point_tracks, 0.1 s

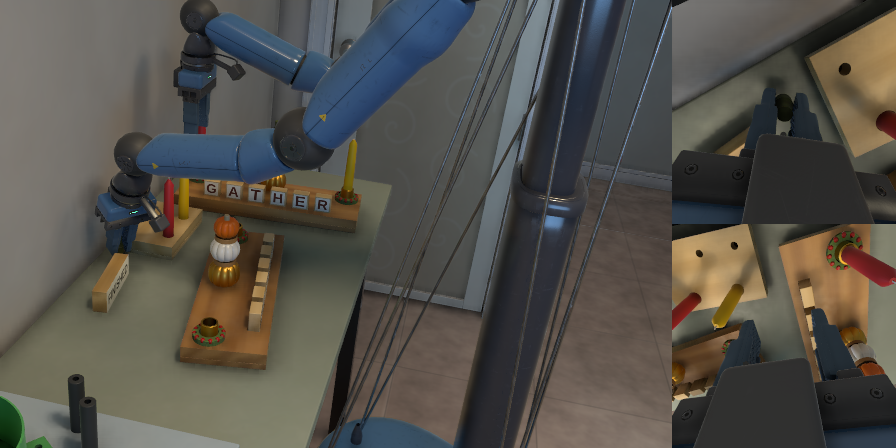R -288 -204 1643, -11 88 46, 19 -43 88, 52. L -409 38 1499, -31 71 64, 75 -23 62, 17. Base. Camera 803, 11 -88 -46
0: (197.0, 67.6, 1.588)
1: (189.2, 129.8, 1.611)
2: (201.3, 118.6, 1.674)
10: (127.1, 196.9, 1.423)
11: (127.1, 240.9, 1.510)
12: (108.9, 245.7, 1.487)
base: (0.000, 0.000, 0.000)

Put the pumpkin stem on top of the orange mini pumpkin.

0: (197.3, 67.5, 1.587)
1: (189.4, 129.7, 1.611)
2: (201.5, 118.5, 1.674)
10: (141.7, 183.2, 1.404)
11: (137.6, 228.6, 1.489)
12: (124.1, 232.2, 1.471)
